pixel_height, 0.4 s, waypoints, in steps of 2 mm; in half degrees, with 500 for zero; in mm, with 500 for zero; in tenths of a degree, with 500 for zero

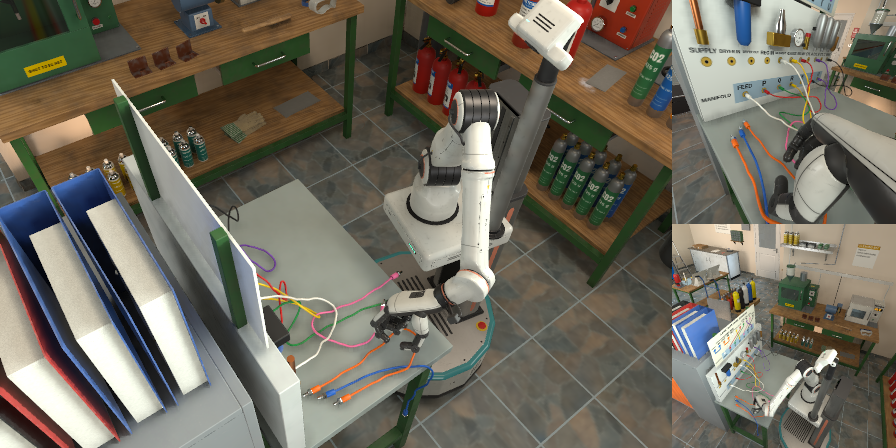R 175 1328 683, -20 90 -39, -91 -3 41, 14, tips 24 42 155, 24 91 157, 8 62 105, -14 57 94, -30 56 84. Base. Camera 1409, 1 77 64, 100 -1 0

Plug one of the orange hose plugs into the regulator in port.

R382356034493531505495t501502500i501499500m500500501r500500500l501500501 B500500500
